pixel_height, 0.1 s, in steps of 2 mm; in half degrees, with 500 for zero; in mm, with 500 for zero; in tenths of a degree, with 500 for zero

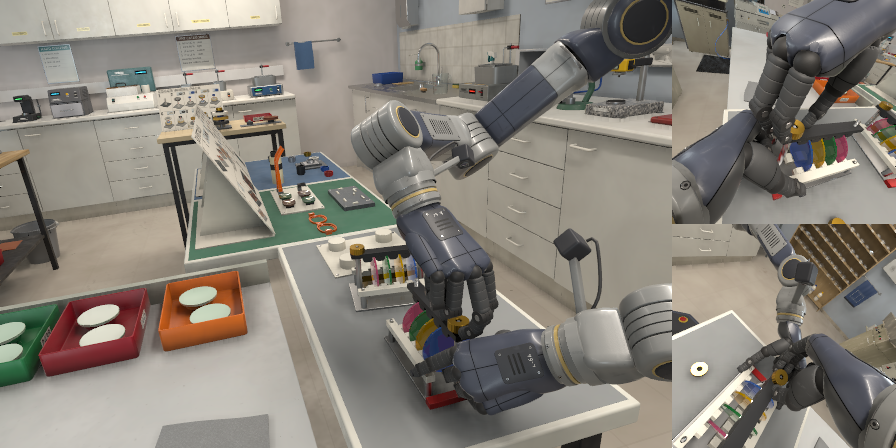R 121 311 476, 0 100 0, 48 0 -88, 25, tips 15 27 124, 23 66 125, 6 66 125, -10 41 63, -22 40 57. L 121 378 479, -20 65 74, 97 1 26, 61, tips 16 4 125, 16 -99 126, 6 -45 63, -11 -43 56, -22 -42 51. Base. Camera 1274, -3 35 94, 100 8 0

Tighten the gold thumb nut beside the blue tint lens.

R458317482500453500501t501500500i500499500m500500500r500500501l500500501 L456362448500500499485t502467500i501538501m500500500r500500500l500500500 B500500500
